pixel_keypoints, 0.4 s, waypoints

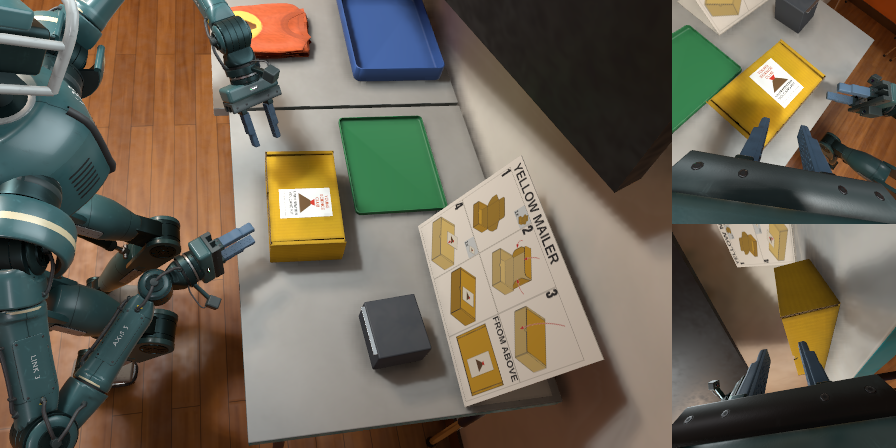R -184 24 1109, 79 -48 39, -11 52 85, 40. L -149 -185 1118, 24 84 48, -80 45 -39, 40. Base. Camera 1060, 12 -52 -85

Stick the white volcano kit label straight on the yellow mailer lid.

done
